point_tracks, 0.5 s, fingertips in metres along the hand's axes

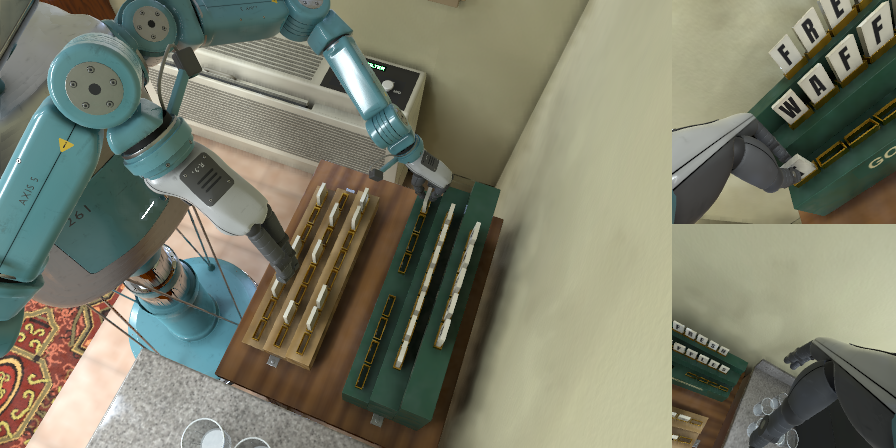R -99 14 568, 2 45 89, 80 53 -28, 96, tips 15 -12 123, 21 106 124, 4 106 125. L 211 -63 1146, 8 46 88, -95 -24 21, 3, tips 16 -31 125, 17 -52 126, 6 -45 62. Base. Camera 1148, -2 -45 -89
0: (223.4, 178.7, 0.461)
1: (208.3, 208.4, 0.585)
2: (286.5, 264.6, 0.552)
3 thumb: (0.015, -0.012, 0.123)
4 index: (0.021, 0.106, 0.124)
5 middle: (0.004, 0.106, 0.125)
10: (434.2, 164.8, 1.040)
11: (424.1, 193.8, 1.148)
12: (434.3, 196.2, 1.143)
13 thumb: (0.016, -0.031, 0.125)
14 index: (0.017, -0.052, 0.126)
15 middle: (0.006, -0.045, 0.062)
base: (0.000, 0.000, 0.000)

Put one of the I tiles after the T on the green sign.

0: (223.3, 178.7, 0.461)
1: (208.2, 208.3, 0.585)
2: (286.5, 264.6, 0.552)
10: (434.9, 155.0, 1.009)
11: (423.1, 185.3, 1.119)
12: (437.4, 188.5, 1.112)
13 thumb: (0.015, -0.028, 0.124)
14 index: (0.015, -0.064, 0.126)
15 middle: (0.006, -0.042, 0.071)
